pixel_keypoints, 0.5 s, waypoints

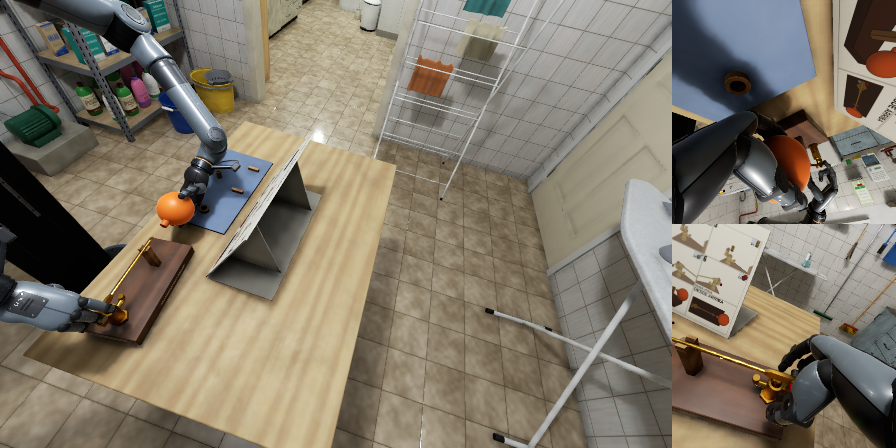R -496 172 575, -6 39 92, 94 32 -8, 32, tips 17 13 124, 26 79 125, 6 44 75, -13 40 67. L -421 -41 759, -9 57 -82, 43 -72 -55, 83, tips 17 1 125, 28 -96 125, 6 -100 125, -17 -95 121. Base. Camera 1510, 13 -61 -78

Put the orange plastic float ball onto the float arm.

R206610500247616500271631500t500500500i500500500m500501499r500501499 L358452490348466501336499477t500493501i501502500m500504500r499502500 B500500500
